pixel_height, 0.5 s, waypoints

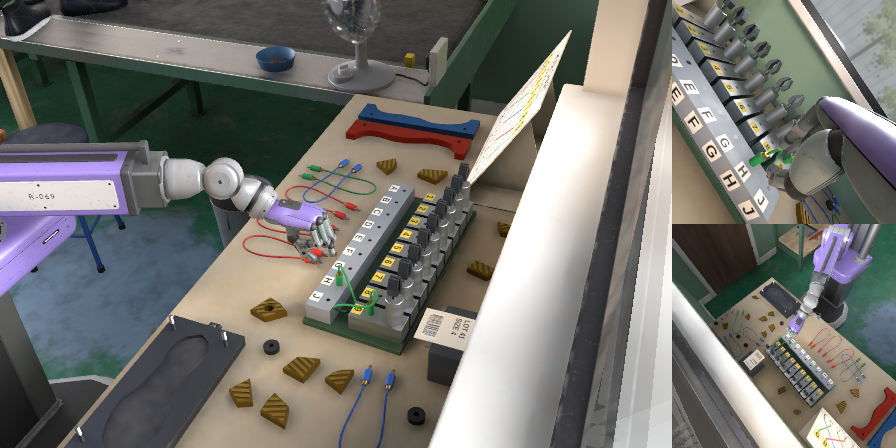R -63 845 1009, 31 92 -23, 94 -32 -4, 9, tips 14 28 122, 15 67 123, 6 36 87, -9 32 78, -18 32 70. Base. Camera 962, -3 61 79, 100 4 0

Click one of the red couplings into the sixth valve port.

R310238108528552475501t500500500i500500500m500500500r500500499l501500500 B500500500
